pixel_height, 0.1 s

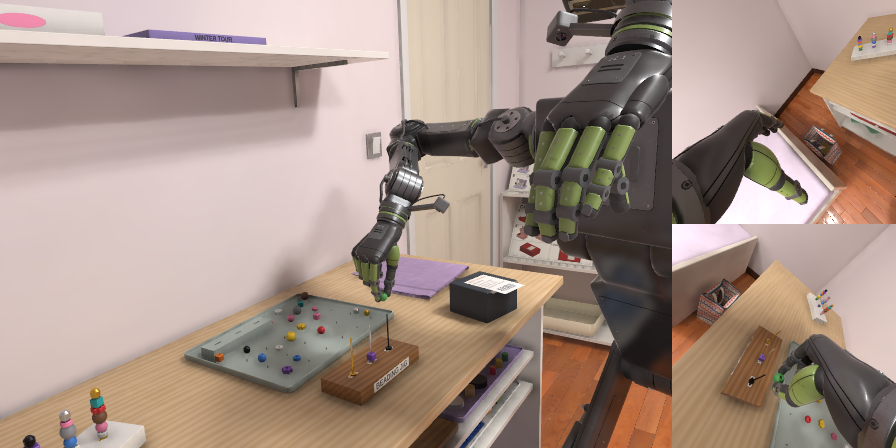R 65 368 978, -1 100 1, -69 0 -73, 5, tips 15 32 125, 16 59 126, 7 45 65, -10 43 57, -22 42 52. L 212 108 458, 0 100 0, 85 0 53, 96, tips 15 12 123, 21 -106 124, 4 -106 125, -13 -107 122, -28 -104 102. Base. Camera 511, -2 22 97, 100 7 0

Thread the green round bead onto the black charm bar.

R384296140499490499495t500508498i501492498m500499500r500500500l501500500 L581211403500500500500 B500500500
